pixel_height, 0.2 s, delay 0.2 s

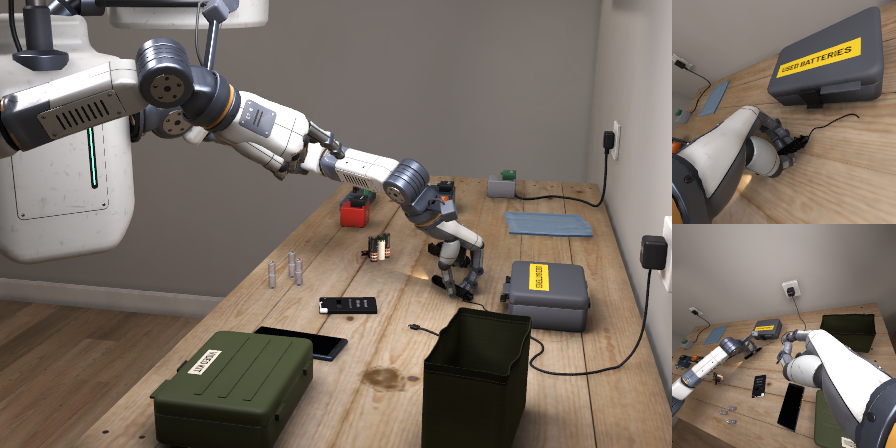R -60 196 1035, 12 56 82, 95 16 -25, 0, tips 33 78 94, 29 110 121, 5 40 64, -10 38 59, -22 37 54. L 216 488 1329, 0 100 1, -91 0 -43, 11, tips 15 -31 124, 23 -57 125, 5 -57 125, -10 -43 56, -22 -42 51. Camera 504, 0 27 96, 100 0 0

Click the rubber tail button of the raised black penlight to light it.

R289152309t500500501i500500500m500500500r500499501l500500500 L459287016500500500513t500511499i500489500m500488500r500500501l501501501
